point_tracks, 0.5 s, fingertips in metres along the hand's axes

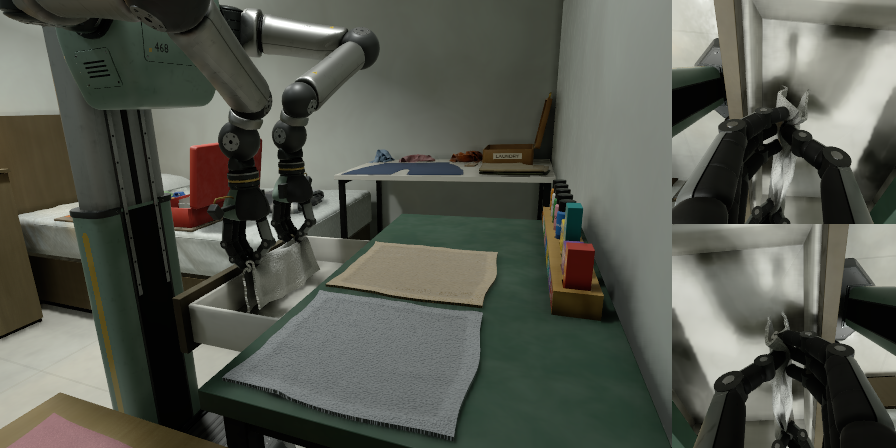R -167 70 850, 5 97 25, -92 -5 40, 4, tips 0 -7 142, 23 8 144, 0 14 147, -23 8 145. L -94 29 999, 4 97 25, 91 7 -40, 3, tips 0 6 143, 23 -4 144, 0 -14 148, -23 -7 146. Base. Camera 1121, -5 -97 -25
0: (245.0, 199.2, 0.820)
1: (256.3, 258.6, 0.846)
2: (246.4, 257.6, 0.855)
3 thumb: (0.000, -0.007, 0.142)
4 index: (0.023, 0.008, 0.144)
5 middle: (0.000, 0.014, 0.147)
6 ring: (-0.023, 0.008, 0.145)
10: (291.8, 184.8, 0.969)
11: (299.4, 235.7, 0.995)
12: (290.8, 235.0, 1.004)
13 thumb: (0.000, 0.006, 0.143)
14 index: (0.023, -0.004, 0.144)
15 middle: (0.000, -0.014, 0.148)
16 ring: (-0.023, -0.007, 0.146)
base: (0.000, 0.000, 0.000)

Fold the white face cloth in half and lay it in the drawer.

0: (256.1, 209.0, 0.815)
1: (266.5, 268.4, 0.841)
2: (257.9, 267.4, 0.849)
3 thumb: (0.000, 0.001, 0.138)
4 index: (0.023, 0.006, 0.144)
5 middle: (0.000, 0.005, 0.143)
6 ring: (-0.023, 0.005, 0.144)
10: (301.5, 193.1, 0.965)
11: (308.3, 244.0, 0.991)
12: (300.8, 243.3, 0.999)
13 thumb: (0.000, -0.004, 0.138)
14 index: (0.023, -0.003, 0.144)
15 middle: (0.000, -0.002, 0.144)
16 ring: (-0.023, -0.001, 0.144)
